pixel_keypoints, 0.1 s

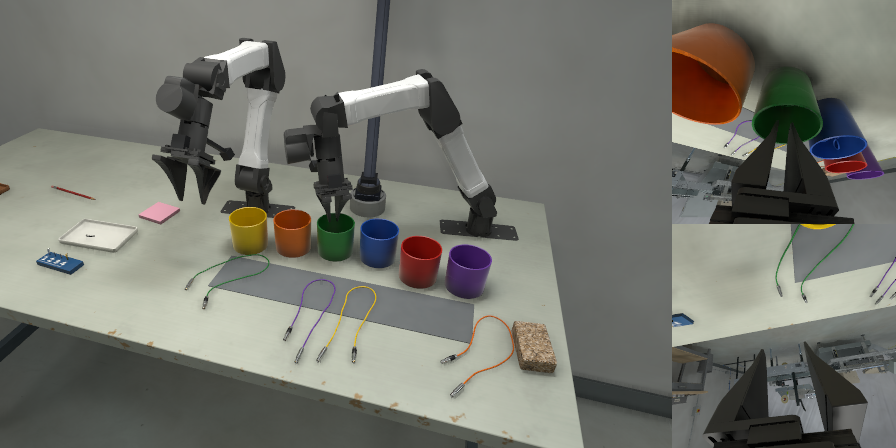R -303 -57 988, -17 99 -3, 96 16 -21, 50. L -8 -16 1105, 10 96 25, 98 -14 15, 15. Camera 691, 2 -83 -55

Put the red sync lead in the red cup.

R367376500343455499371462501 L490413500503487500489490500
